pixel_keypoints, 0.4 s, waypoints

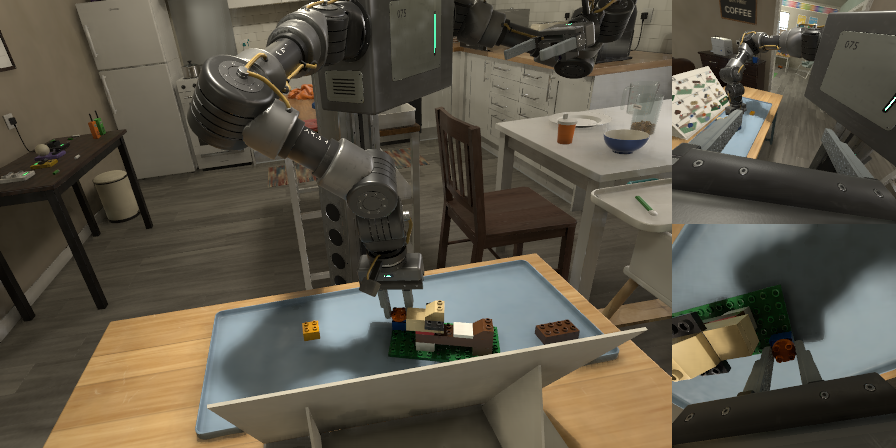R 119 165 797, 22 83 51, -95 6 31, 31. L 412 -368 906, -91 40 -9, -24 -37 90, 110. Camera 568, -10 -88 -46

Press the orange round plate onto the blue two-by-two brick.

R555552506574628507552627503 L736216500
